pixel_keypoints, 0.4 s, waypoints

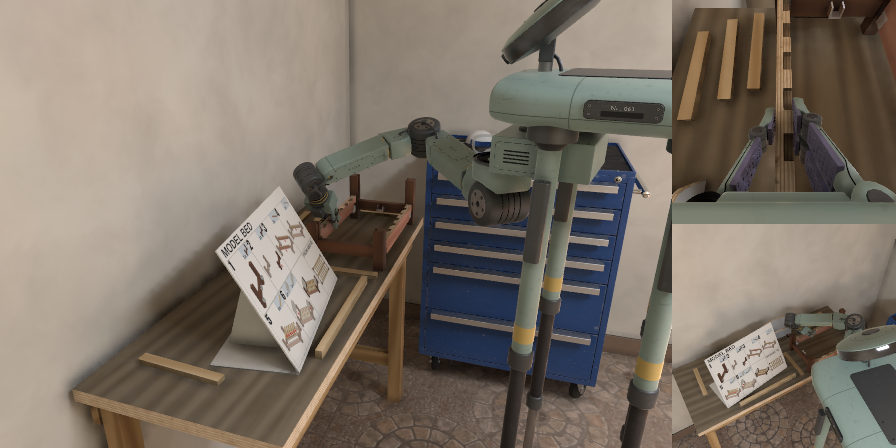R -15 -13 1659, 25 47 85, 93 11 -34, 18. Base. Camera 660, -2 -93 -36

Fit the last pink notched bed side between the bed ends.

R484470503491498501497499505
